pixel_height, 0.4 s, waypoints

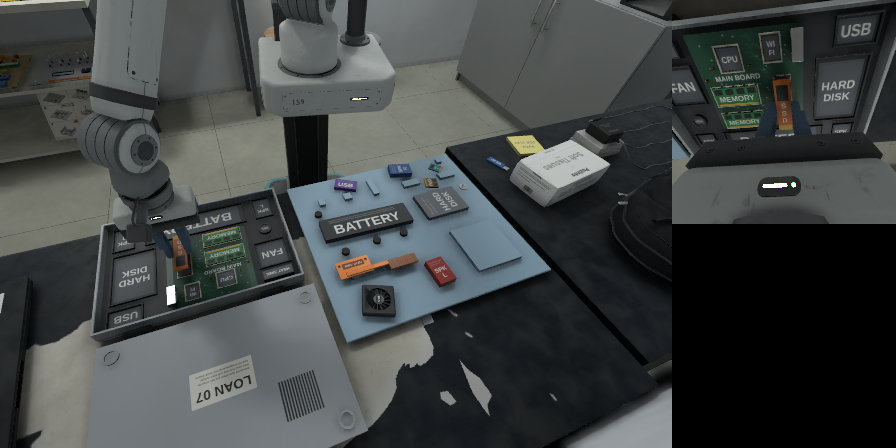R -265 488 352, 0 100 0, -94 0 -34, 21. Base. Camera 536, 3 76 65, 100 -3 0

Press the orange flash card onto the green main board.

R179249043500500500495 B500500500
